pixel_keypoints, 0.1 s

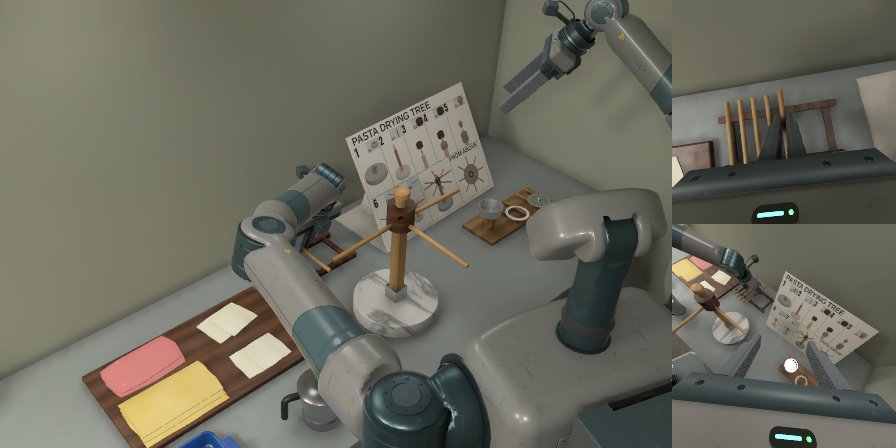R 369 -273 1559, -58 52 62, 28 -59 76, 85. L -84 54 1758, -24 54 81, 78 -39 49, 9. Base. Camera 1156, -1 -79 -61

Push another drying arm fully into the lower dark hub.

R713253500668325500673292500 L481466474474505475468510478 B500500500
